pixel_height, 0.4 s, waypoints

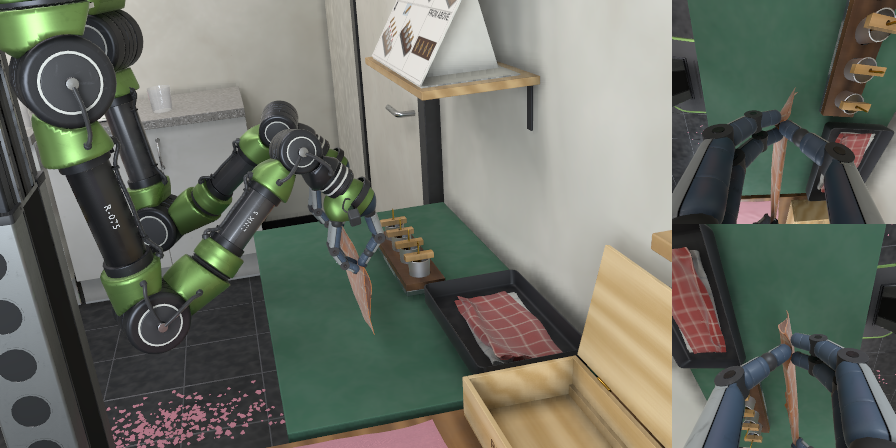R -6 518 1120, 10 99 2, -98 10 -18, 0, tips 0 -1 142, 12 16 145, -12 14 145. L -47 518 1321, 10 99 2, 98 -11 20, 0, tips 0 4 143, 12 -12 144, -12 -7 147. Base. Camera 695, -4 37 93, 100 10 0

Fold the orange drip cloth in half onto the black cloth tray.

R361260176500500500500t500507496i500493498m500492497 L337220177500500500500t500490495i500501500m500514494 B500417501
